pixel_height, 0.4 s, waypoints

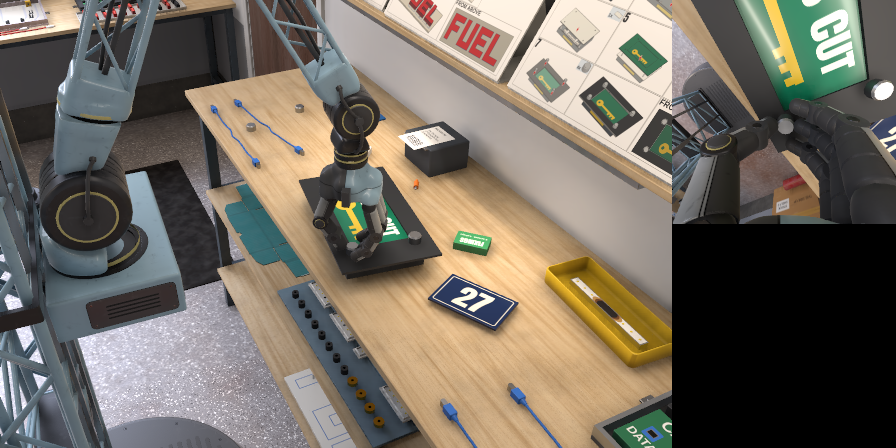R 15 790 1069, 0 100 0, 99 0 -17, 20, tips 0 -20 175, 30 15 176, 0 23 178, -30 14 176. Camera 869, -1 57 82, 100 2 0

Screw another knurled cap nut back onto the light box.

R351241079499589500485t500509497i500499500m500490497r500500500
